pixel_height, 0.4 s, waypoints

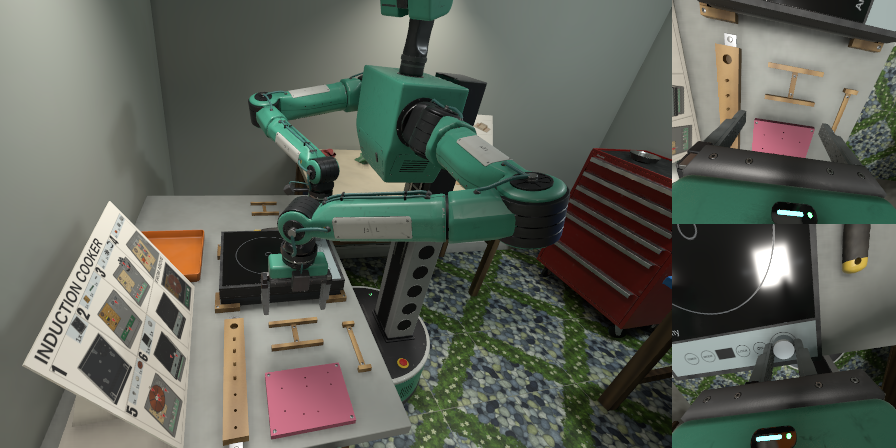R 9 574 913, 0 100 0, -25 0 97, 30. L -23 529 551, 0 100 0, 97 0 24, 108. Base. Camera 661, 6 50 86, 99 -12 0

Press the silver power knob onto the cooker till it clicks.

R315235078500500500490 L294304132 B500500500
